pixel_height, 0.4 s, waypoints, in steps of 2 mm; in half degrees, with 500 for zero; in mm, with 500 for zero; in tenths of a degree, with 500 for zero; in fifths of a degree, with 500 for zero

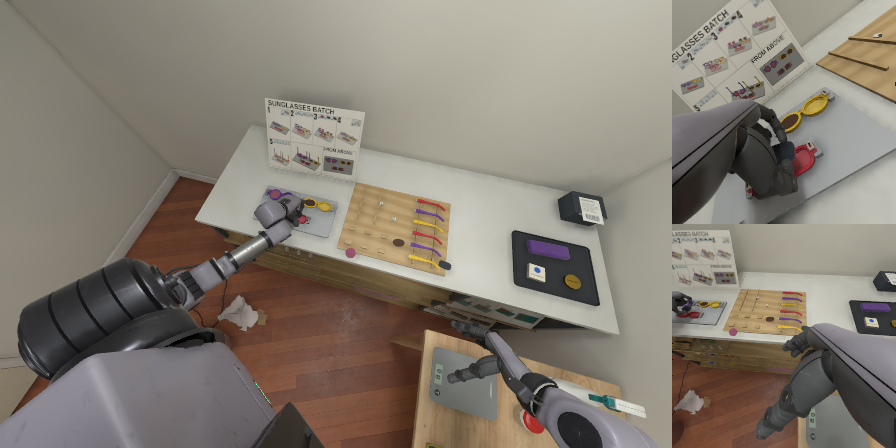R 268 583 -41, -57 82 -3, 44 34 83, 96, tips 15 -12 123, 26 105 124, 5 106 125, -16 106 122, -40 102 103. L -157 843 433, 7 100 0, -29 2 -96, 13, tips 16 -26 109, 23 -65 110, 5 -44 65, -12 -42 58, -27 -39 52. Base. Head 46 65. Camera 1727, 0 91 42, 100 0 0

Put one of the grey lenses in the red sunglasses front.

R455350572500500500500t500500500i500500500r500500500 L286213426499473508487t501495499i500504499m500501499r500499500l500499500 B500500500
